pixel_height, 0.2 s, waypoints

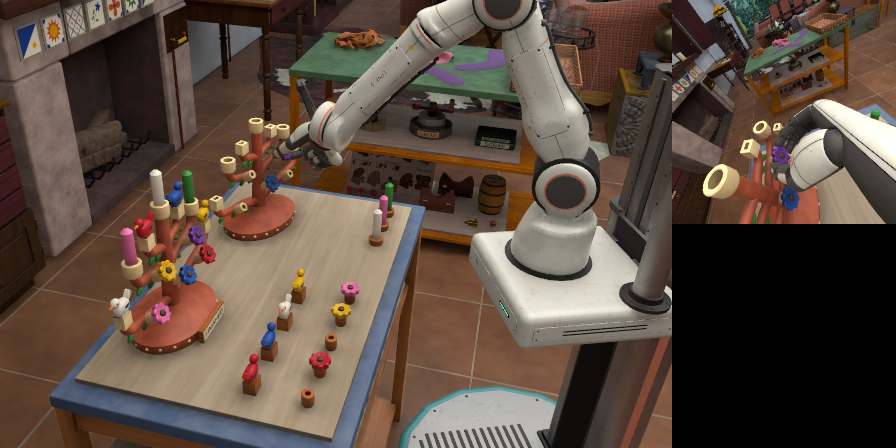R -100 688 1464, -71 58 40, 60 20 78, 29, tips 21 41 176, 34 91 178, 9 93 177, -14 61 79, -31 60 72. Base. Camera 879, 1 52 85, 100 -3 0

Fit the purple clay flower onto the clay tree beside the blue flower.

R284151187500500500486t503522494i498488497m499489496r500500500l501499501 B500499500
